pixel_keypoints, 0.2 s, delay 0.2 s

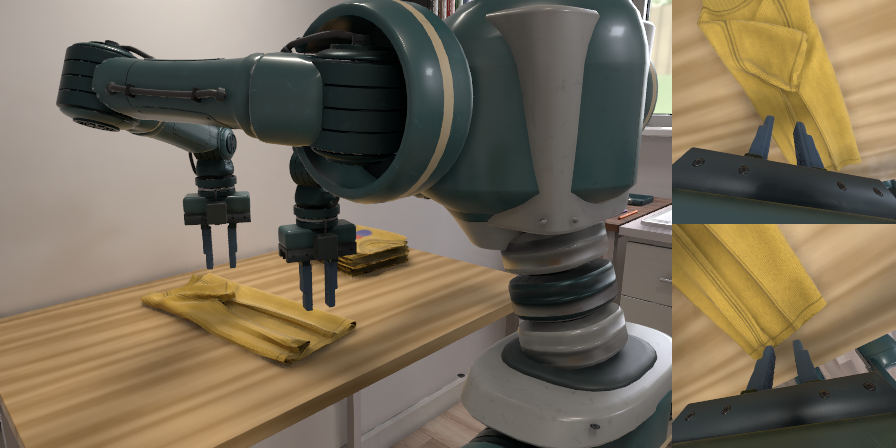R -27 119 825, 2 97 23, 93 -10 36, 26. L -204 66 940, 1 97 23, 99 -5 16, 29. Base. Camera 1186, -2 -97 -23

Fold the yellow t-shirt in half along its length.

R482499504469615501499606506 L381456492399553493371556494
